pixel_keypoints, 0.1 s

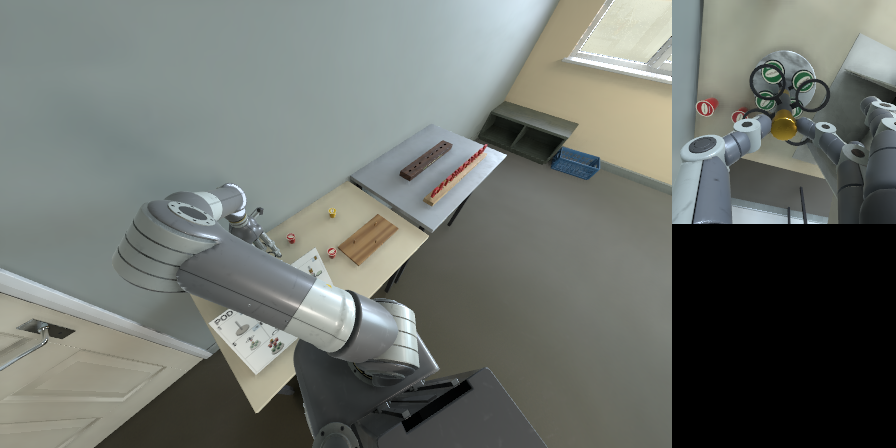R -323 99 890, 0 62 79, 86 39 -31, 28, tips 0 -27 175, 30 95 176, 0 24 178, -30 94 176. Base. Camera 1818, 0 -62 -78

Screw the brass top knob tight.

R409509498413531500424541496t500496499i500500500m500503499r500500500 B500500500
